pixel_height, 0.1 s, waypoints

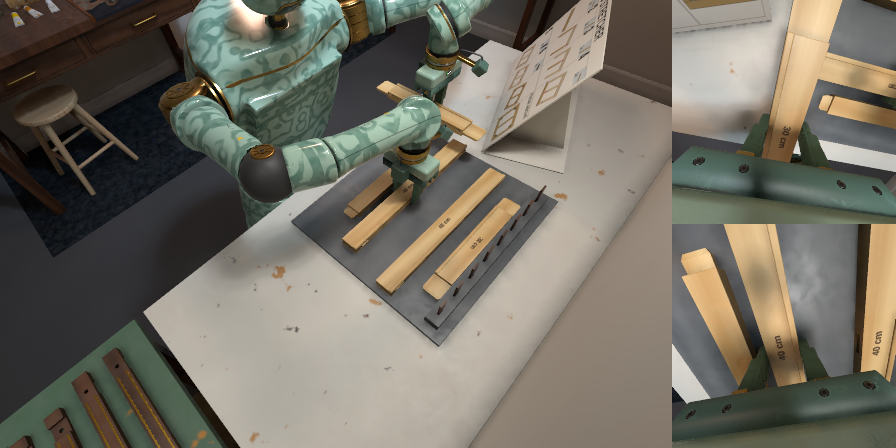R 113 662 535, 0 100 -1, 71 0 -70, 40. L 188 587 728, -1 100 0, -70 0 -71, 40. Base. Camera 688, -6 82 57, 100 7 0

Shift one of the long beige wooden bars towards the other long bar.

R410187052501501499490 L431108102500499500490 B500500500
